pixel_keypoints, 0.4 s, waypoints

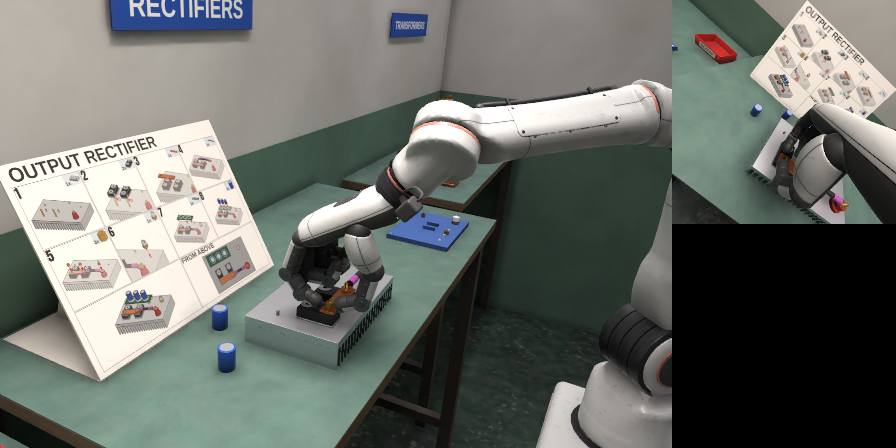R -10 122 814, -5 93 37, -94 -17 30, 5, tips 24 48 154, 25 86 157, 9 62 105, -14 57 93, -31 56 85. Base. Camera 476, 6 -93 -36

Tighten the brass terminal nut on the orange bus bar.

R496509501498624505484624494t500500500i499500499m500500500r500500501l500500500
